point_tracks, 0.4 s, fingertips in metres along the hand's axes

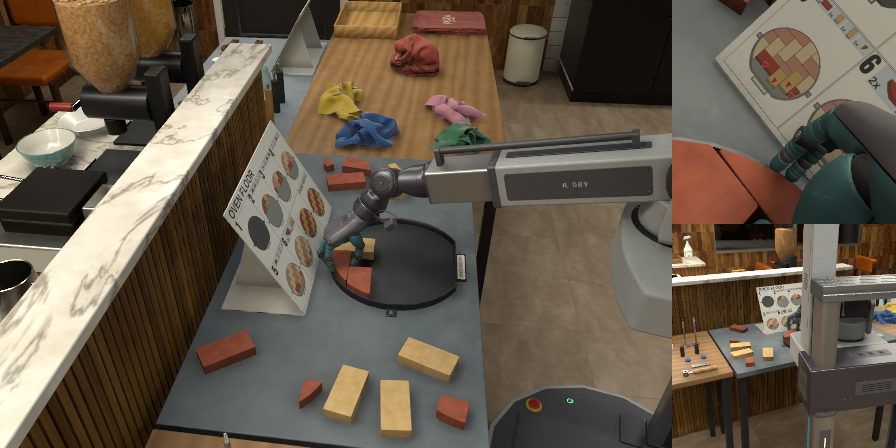R 13 93 1418, 1 81 59, -98 13 -15, 41, tips 15 19 122, 24 73 123, 7 75 123, -8 29 64, -17 31 56. Base. Camera 1745, -2 -81 -59
0: (340.0, 221.3, 1.347)
1: (352.9, 260.5, 1.422)
2: (327.9, 263.9, 1.413)
3 thumb: (0.015, 0.019, 0.122)
4 index: (0.024, 0.073, 0.123)
5 middle: (0.007, 0.075, 0.123)
6 ring: (-0.008, 0.029, 0.064)
7 little: (-0.017, 0.031, 0.056)
base: (0.000, 0.000, 0.000)

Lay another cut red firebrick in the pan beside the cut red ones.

0: (339.6, 220.8, 1.347)
1: (353.9, 259.9, 1.422)
2: (326.2, 263.7, 1.412)
3 thumb: (0.015, 0.016, 0.122)
4 index: (0.024, 0.078, 0.123)
5 middle: (0.007, 0.079, 0.123)
6 ring: (-0.008, 0.030, 0.070)
7 little: (-0.018, 0.031, 0.068)
